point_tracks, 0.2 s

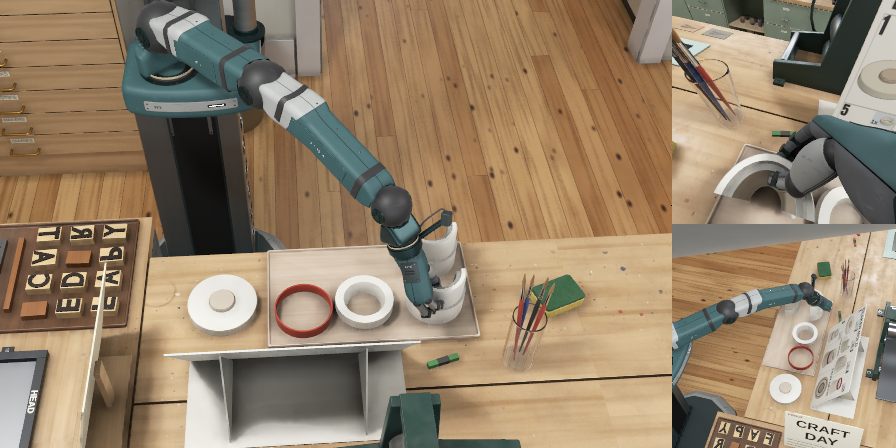R 200 142 1617, 46 34 82, -9 94 -33, 16, tips 14 31 124, 20 60 125, 4 63 126. Camera 1409, 0 -66 -75
0: (413.2, 278.0, 1.518)
1: (437.0, 286.3, 1.623)
2: (436.2, 303.9, 1.611)
3: (0.014, 0.031, 0.124)
4: (0.020, 0.060, 0.125)
5: (0.004, 0.063, 0.126)

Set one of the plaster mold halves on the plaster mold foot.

0: (410.6, 266.1, 1.490)
1: (430.3, 278.8, 1.596)
2: (430.4, 289.1, 1.589)
3: (0.018, 0.057, 0.114)
4: (0.020, 0.043, 0.119)
5: (0.005, 0.052, 0.122)
